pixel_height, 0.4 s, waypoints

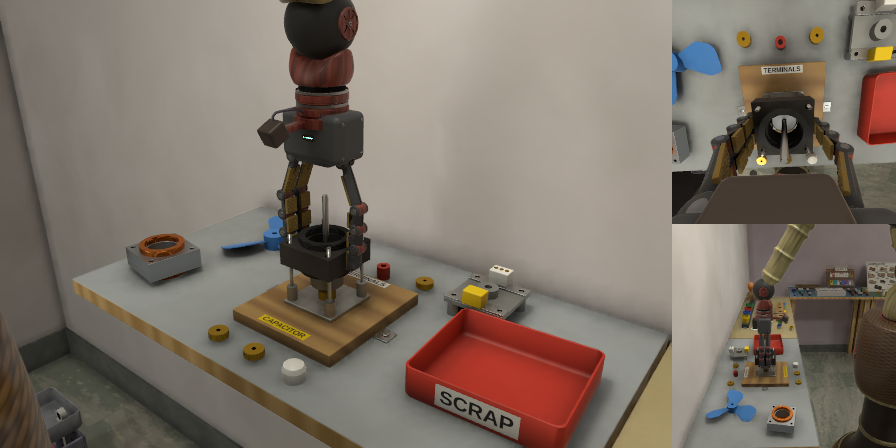R -19 324 707, 0 100 -1, 76 0 -65, 83. Camera 422, -1 38 92, 100 1 0

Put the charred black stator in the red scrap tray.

R326158217500500500487
